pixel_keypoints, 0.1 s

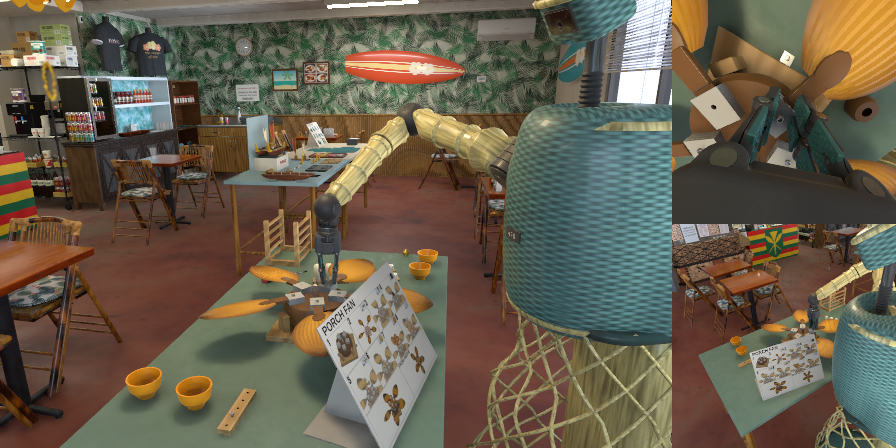R -23 171 1576, 2 96 27, 100 -1 -2, 22. Base. Camera 1491, -2 -96 -27

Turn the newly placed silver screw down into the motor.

R489525500485579496494577504 B500500500
